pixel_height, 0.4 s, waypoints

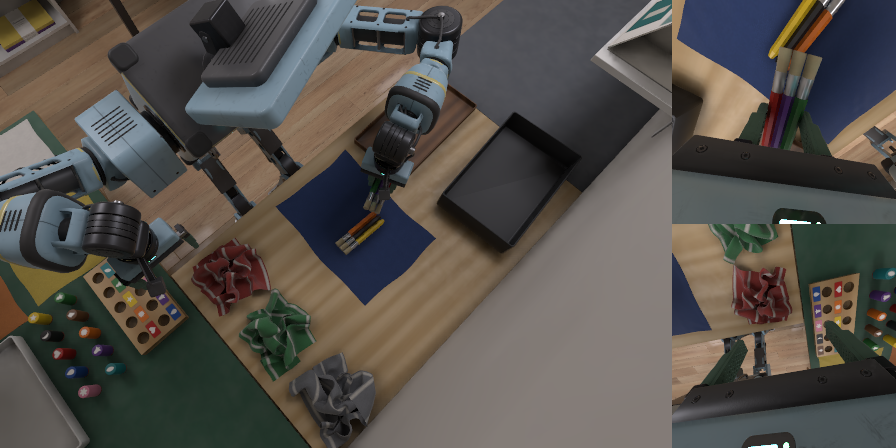R -334 764 182, 0 100 0, -71 0 -70, 110. L 116 913 423, -1 100 1, -92 -1 38, 44. Base. Camera 1004, 0 94 33, 100 0 0

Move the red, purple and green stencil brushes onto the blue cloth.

R168262240500500500500 L368211075499536501497
